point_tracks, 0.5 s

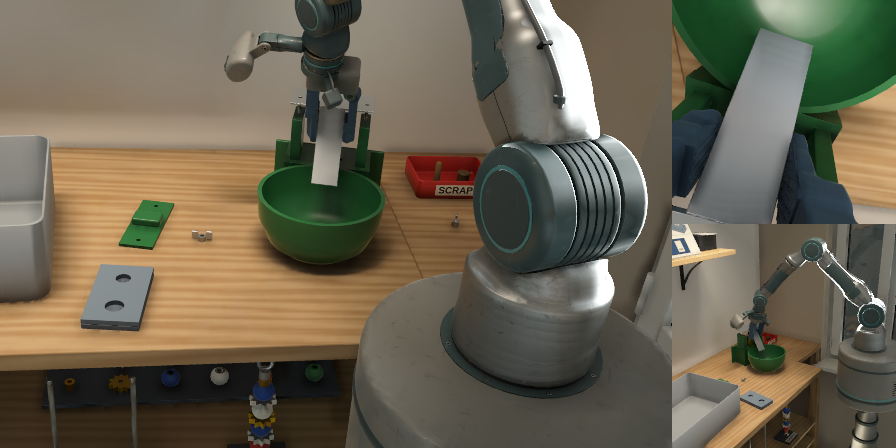R -32 -158 1412, -8 66 75, -99 -10 -2, 43. Base. Camera 741, 9 -86 -50
0: (321.1, 73.9, 1.323)
1: (334.7, 131.9, 1.413)
2: (298.0, 128.0, 1.412)
base: (0.000, 0.000, 0.000)

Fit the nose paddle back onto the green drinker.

0: (320.1, 83.2, 1.328)
1: (331.5, 139.3, 1.420)
2: (300.1, 136.0, 1.419)
